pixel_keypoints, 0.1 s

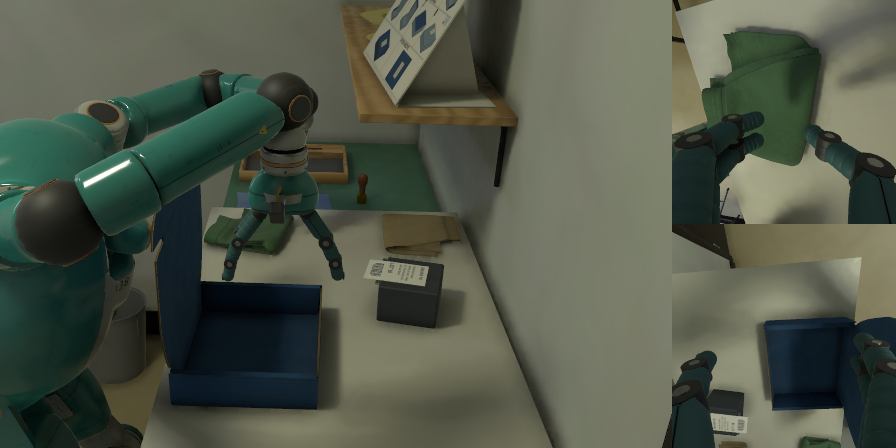R -72 61 1034, -4 90 43, -100 -3 -1, 126, tips 0 -75 146, 12 74 147, -12 74 147. L -131 -50 1667, -25 86 44, 96 29 -3, 38, tips 0 28 146, 12 -27 147, -12 -27 147. Base. Camera 765, 4 -90 -43

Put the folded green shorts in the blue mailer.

R447444500500567500394562500 L458404505458482505432468505t500500500i500500500m500500500 B500500500
